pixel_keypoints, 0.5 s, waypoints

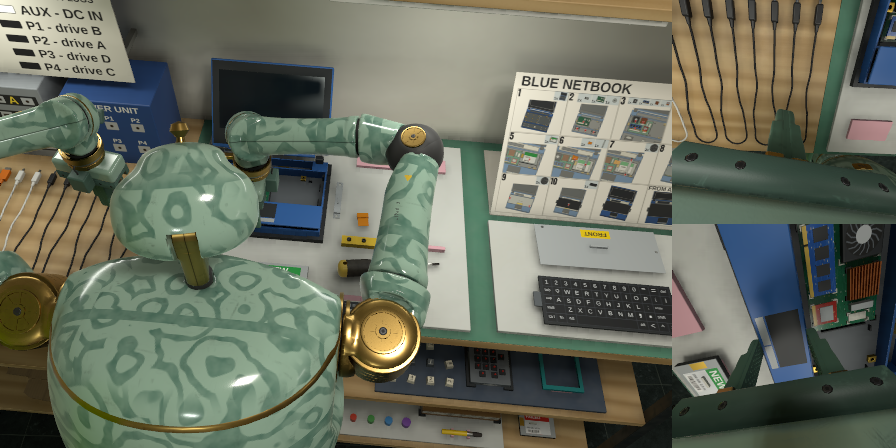R -157 -30 1197, -3 59 81, 8 -80 59, 55. L -427 -48 1107, -2 55 84, 97 23 -12, 0. Base. Camera 1842, 3 -60 -80

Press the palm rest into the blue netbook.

R418426509420502511425464506 B500500500
